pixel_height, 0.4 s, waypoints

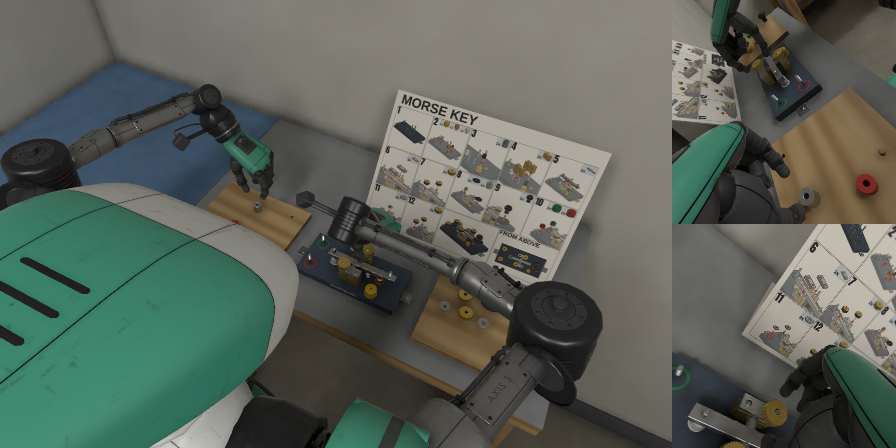R 69 773 586, 0 100 0, 55 0 84, 25, tips 15 19 124, 15 75 125, 6 44 74, -10 41 65, -22 40 58. L -176 772 742, 0 100 0, -88 0 47, 17, tips 15 -25 125, 15 -69 125, 7 -43 75, -10 -40 66, -21 -39 60. Base. Camera 849, 0 77 64, 100 -1 0

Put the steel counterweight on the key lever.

R370238106t500501500i500500500m500500500r500500501l500500501 L253190078500499500501t500500499i500500500m500500500r500500500l500501499 B500500500
